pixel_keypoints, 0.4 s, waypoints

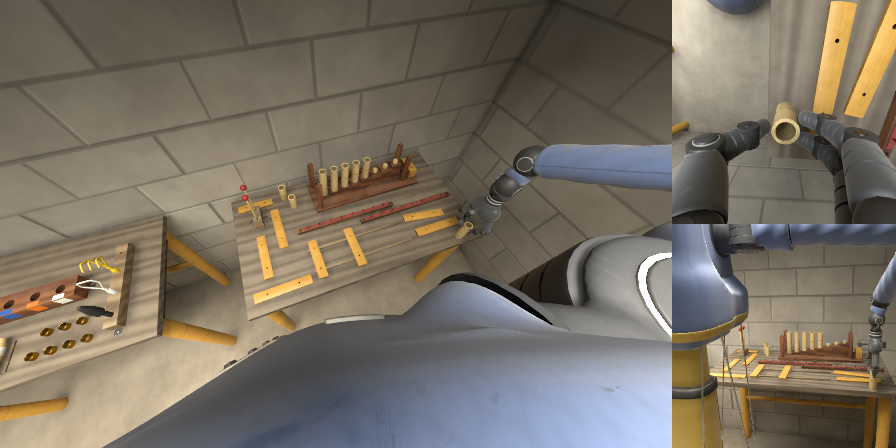R 571 7 963, 1 52 85, -34 -80 49, 36, tips 0 -30 176, 15 28 178, -15 29 178. Base. Head -16 58. Camera 923, -1 -52 -85

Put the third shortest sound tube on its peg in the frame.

R646477500633506506629496494t500507499i500494499m500494499 B500500500
